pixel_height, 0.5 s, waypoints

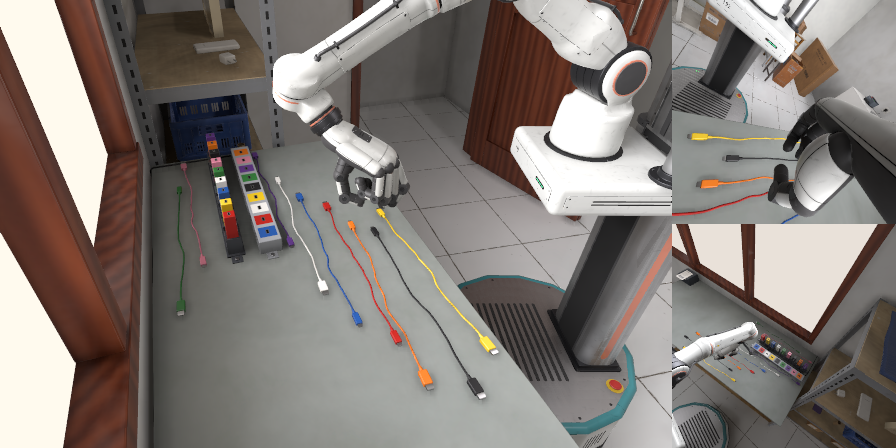R 72 542 767, 3 99 -13, 97 -6 -24, 12, tips 24 43 155, 25 91 157, 9 62 105, -14 57 94, -31 56 85. Base. Camera 651, 0 61 80, 100 0 0

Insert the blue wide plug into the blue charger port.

R345179130557494514499t500500500i500500500m500500500r500500500l500500500 B500499500
